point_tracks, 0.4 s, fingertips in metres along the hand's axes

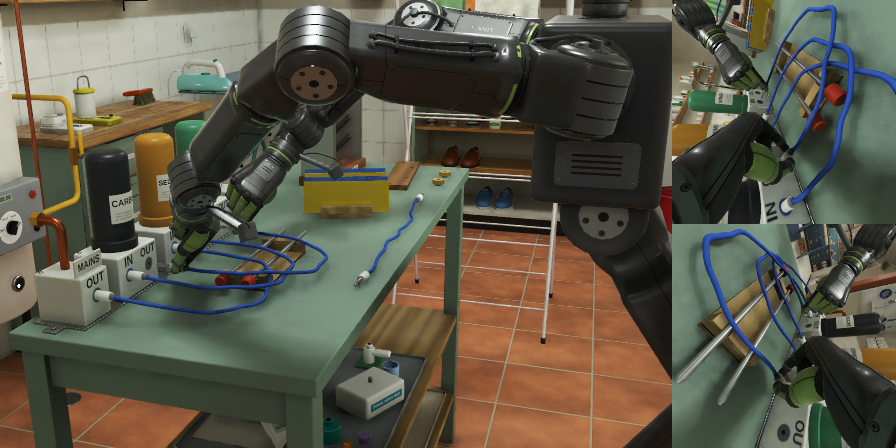R -181 3 1449, -49 76 42, -33 28 -90, 2, tips 15 35 124, 16 60 126, 7 45 62, -10 43 56, -22 42 51. L -252 65 1248, -50 76 41, -31 29 -91, 3, tips 15 -35 124, 16 -60 124, 7 -45 63, -10 -43 56, -22 -42 50. Base. Camera 474, -1 -96 -29
0: (268.4, 174.9, 1.399)
1: (241.9, 223.2, 1.459)
2: (236.8, 226.5, 1.439)
3 thumb: (0.015, 0.035, 0.124)
4 index: (0.016, 0.060, 0.126)
5 middle: (0.007, 0.045, 0.062)
6 ring: (-0.010, 0.043, 0.056)
7 little: (-0.022, 0.042, 0.051)
10: (212.5, 206.5, 1.198)
11: (176.9, 265.2, 1.237)
12: (183.8, 260.6, 1.258)
13 thumb: (0.015, -0.035, 0.124)
14 index: (0.016, -0.060, 0.124)
15 middle: (0.007, -0.045, 0.063)
16 ring: (-0.010, -0.043, 0.056)
17 little: (-0.022, -0.042, 0.050)
base: (0.000, 0.000, 0.000)

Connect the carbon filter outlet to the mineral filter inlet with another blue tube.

0: (268.1, 174.1, 1.399)
1: (241.5, 222.5, 1.458)
2: (236.8, 225.5, 1.440)
3 thumb: (0.016, 0.045, 0.121)
4 index: (0.017, 0.050, 0.123)
7 little: (-0.021, 0.041, 0.051)
10: (212.5, 206.3, 1.198)
11: (177.3, 264.7, 1.238)
12: (183.4, 260.6, 1.256)
13 thumb: (0.015, -0.041, 0.122)
14 index: (0.017, -0.053, 0.122)
